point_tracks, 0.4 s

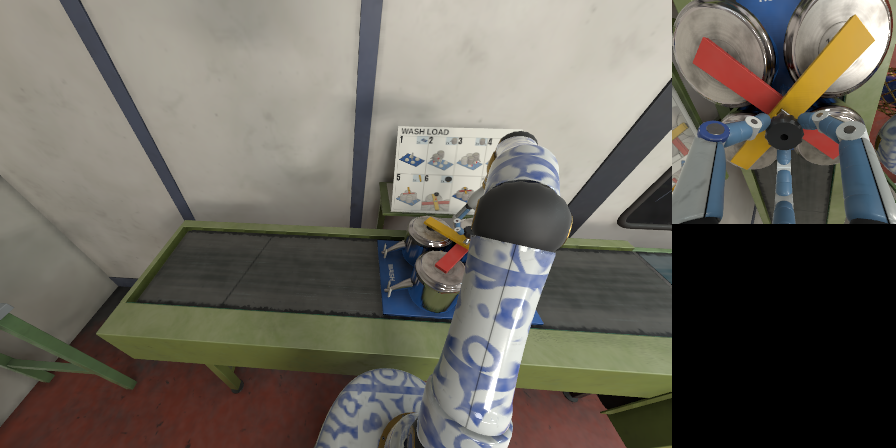R 388 22 696, 0 73 68, -64 53 -56, 36, tips 0 -26 145, 23 13 145, -23 13 145. Base. Camera 705, 0 -74 -68
0: (488.7, 197.1, 0.615)
1: (473.9, 225.6, 0.712)
2: (467.4, 236.3, 0.681)
3: (0.000, -0.026, 0.145)
4: (0.023, 0.013, 0.145)
5: (-0.023, 0.013, 0.145)
base: (0.000, 0.000, 0.000)

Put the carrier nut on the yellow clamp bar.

0: (487.4, 199.2, 0.620)
1: (472.0, 228.6, 0.713)
2: (467.3, 236.5, 0.690)
3: (0.000, 0.001, 0.132)
4: (-0.009, -0.005, 0.124)
5: (0.009, -0.007, 0.123)
